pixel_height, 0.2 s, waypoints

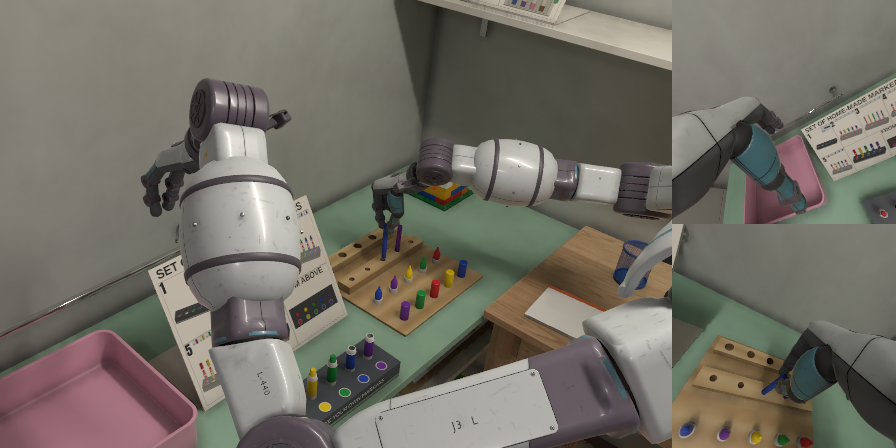R 177 908 1428, 1 100 0, -57 0 82, 0, tips 21 45 153, 24 72 155, 9 55 80. L -192 585 908, 0 100 0, 77 0 -64, 119, tips 22 14 152, 30 -130 154, 6 -130 154. Base. Camera 1050, 3 54 84, 100 -6 0

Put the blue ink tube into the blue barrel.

R384226153500499500500t501508498i501491497m500500499 L192219465 B500500500
